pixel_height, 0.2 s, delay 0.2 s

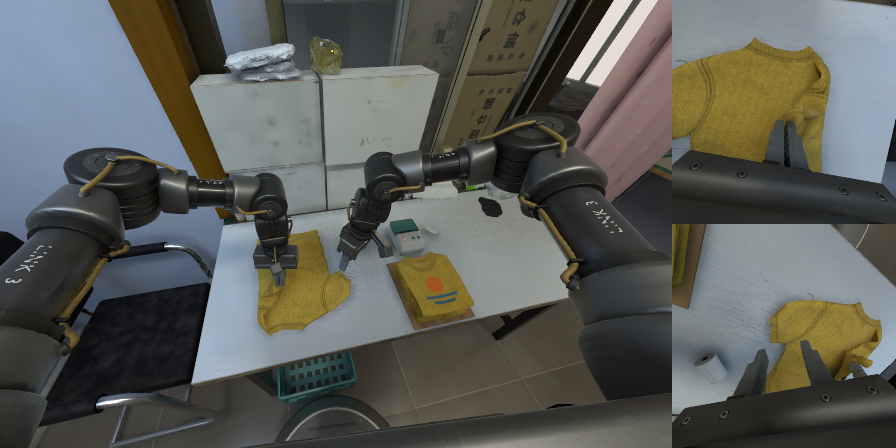R 36 534 376, -21 98 -4, -59 -15 -79, 45. L -163 586 339, -4 98 -21, -100 -4 -2, 3. Base. Camera 655, 0 71 70, 100 0 0

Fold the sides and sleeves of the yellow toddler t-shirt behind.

R352261113498511494500 L284284047495500515497 B500500500
